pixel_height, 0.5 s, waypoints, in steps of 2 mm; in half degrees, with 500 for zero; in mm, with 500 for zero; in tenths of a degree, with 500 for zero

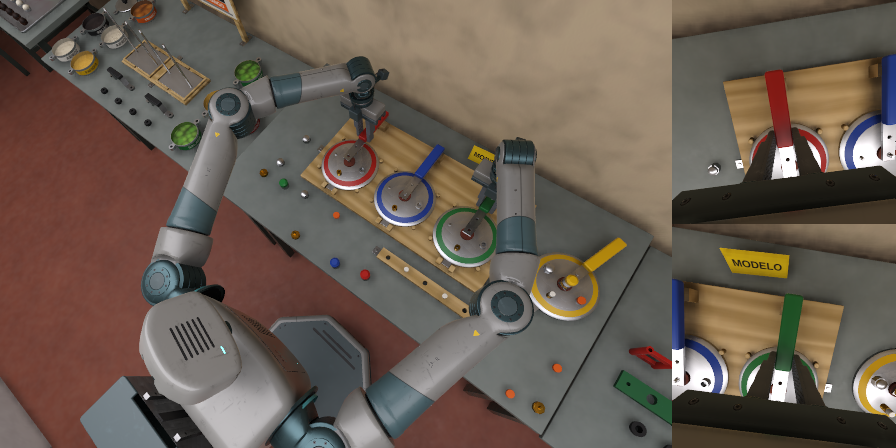R 304 1029 451, 0 100 0, 78 0 -62, 29. L -33 1029 717, 0 100 -1, 78 0 -62, 29. Base. Camera 1961, -11 92 37, 99 12 0

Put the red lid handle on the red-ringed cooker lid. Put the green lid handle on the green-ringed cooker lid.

R484207456500500500471 L364137455500500500471 B500500500
